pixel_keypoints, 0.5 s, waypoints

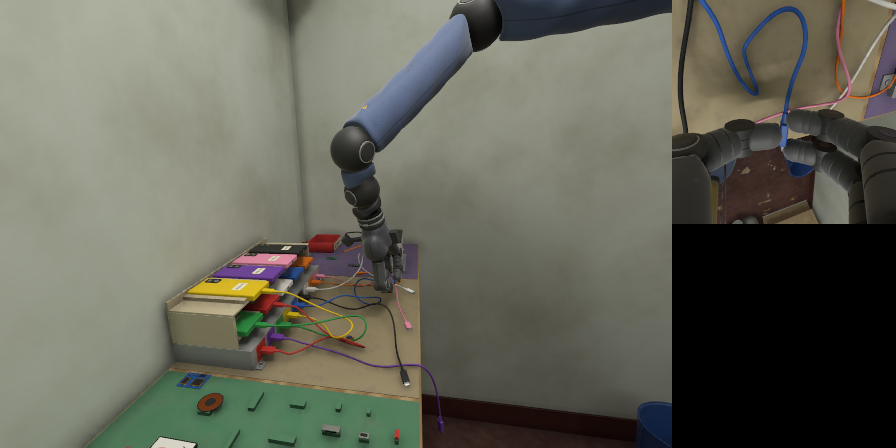R 139 148 829, 31 84 45, 31 -54 78, 1, tips 0 -13 158, 15 11 160, -15 11 160. Base. Camera 1200, -5 -97 -23

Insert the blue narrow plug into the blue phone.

R531546561544605544546601536t500508496i500494498m500494497 B500500501
